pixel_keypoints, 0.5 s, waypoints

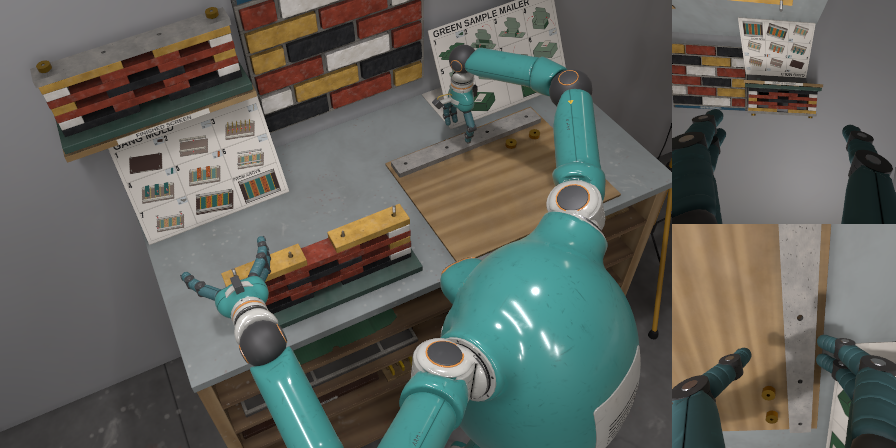R 348 -268 1910, 10 65 75, -40 -67 63, 72, tips 0 -45 145, 12 44 147, -12 44 146. L -199 70 1235, -37 -49 79, -91 37 -20, 126, tips 0 75 145, 12 -74 147, -12 -74 147. Base. Camera 1421, -10 -65 -76

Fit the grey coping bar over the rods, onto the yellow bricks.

R631301524638366523621335524t500500500m500501500 L407613500 B500500500
